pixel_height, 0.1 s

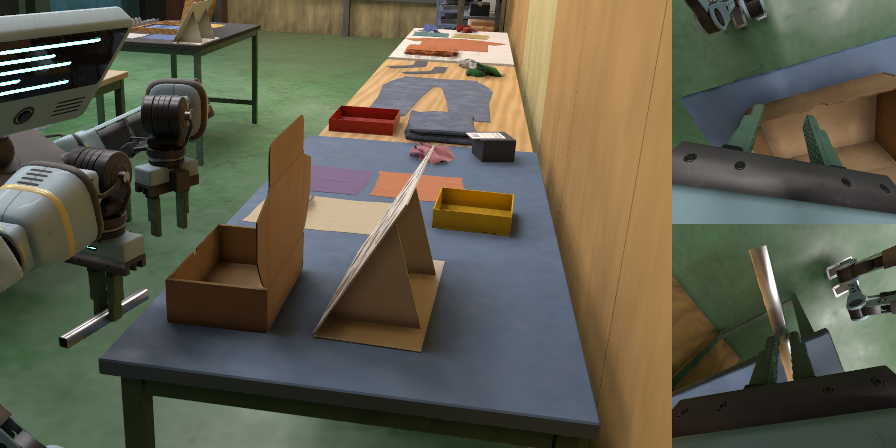R -316 522 1036, 0 100 -1, -91 1 41, 16. L -292 511 1367, 0 100 0, 63 0 78, 50. Base. Camera 662, 1 34 94, 100 -3 0

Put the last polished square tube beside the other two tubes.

R107309140500500500496 L168224151 B501534500
